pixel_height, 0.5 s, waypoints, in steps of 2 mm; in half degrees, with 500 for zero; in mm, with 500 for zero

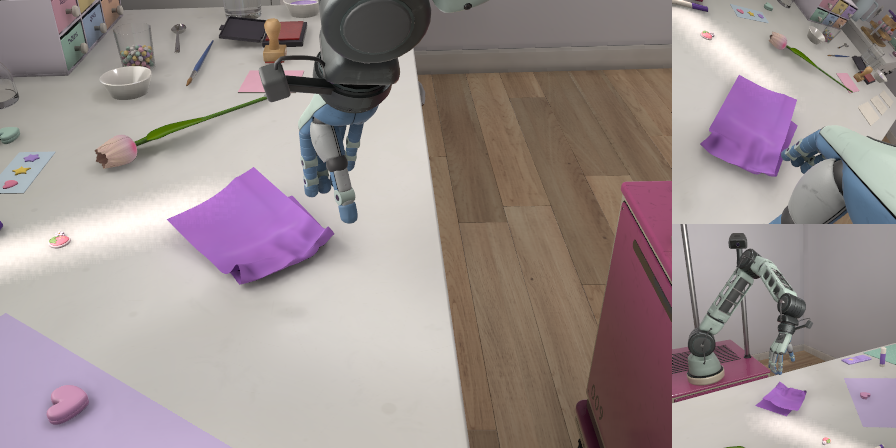R -20 355 607, 6 98 -20, -36 20 91, 77, tips 13 -4 105, 17 84 106, 3 86 106, -10 84 102, -23 84 88. Camera 1182, -2 54 84, 100 4 0

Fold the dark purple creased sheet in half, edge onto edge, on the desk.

R313177408495521491496t500504501i500501500m500498500r500500500l500500500
